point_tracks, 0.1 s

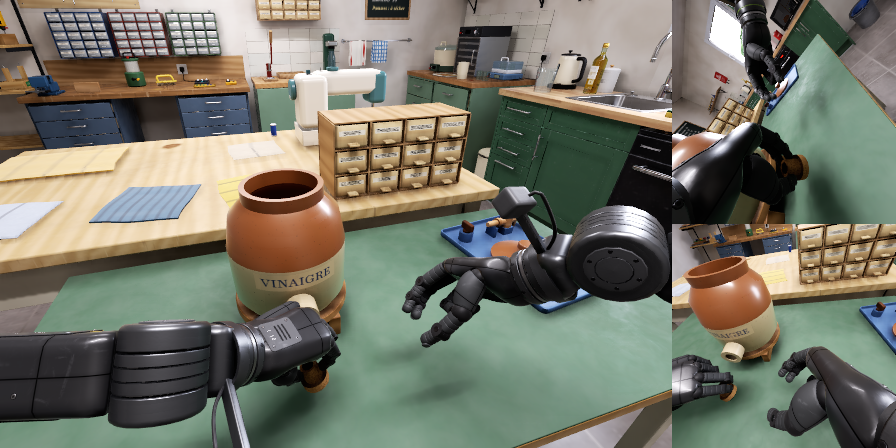R 114 128 438, -63 75 20, -8 -32 94, 47, tips 15 16 124, 23 78 125, 6 78 125, -10 40 66, -22 39 60. L -36 192 446, 4 61 79, -81 48 -33, 18, tips 16 -30 124, 24 -64 125, 6 -61 125, -10 -40 61, -21 -40 55. Base. Camera 470, -1 -87 -50
0: (486.9, 254.1, 0.413)
1: (429.6, 336.4, 0.406)
2: (413.3, 306.0, 0.469)
3: (0.015, 0.016, 0.124)
4: (0.023, 0.078, 0.125)
5: (0.006, 0.078, 0.125)
6: (-0.010, 0.040, 0.066)
7: (-0.022, 0.039, 0.060)
10: (295.9, 335.3, 0.351)
11: (296.1, 374.1, 0.440)
12: (319.5, 356.7, 0.453)
13: (0.016, -0.030, 0.124)
14: (0.024, -0.064, 0.125)
15: (0.006, -0.061, 0.125)
16: (-0.010, -0.040, 0.061)
17: (-0.021, -0.040, 0.055)
base: (0.000, 0.000, 0.000)

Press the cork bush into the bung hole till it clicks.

0: (492.1, 267.4, 0.419)
1: (424.8, 339.3, 0.403)
2: (410.9, 311.2, 0.468)
7: (-0.022, 0.040, 0.059)
10: (288.2, 322.0, 0.354)
11: (306.8, 366.4, 0.439)
12: (319.6, 353.6, 0.447)
13: (0.017, -0.042, 0.120)
14: (0.023, -0.057, 0.123)
15: (0.006, -0.054, 0.122)
16: (-0.010, -0.041, 0.058)
17: (-0.021, -0.040, 0.054)
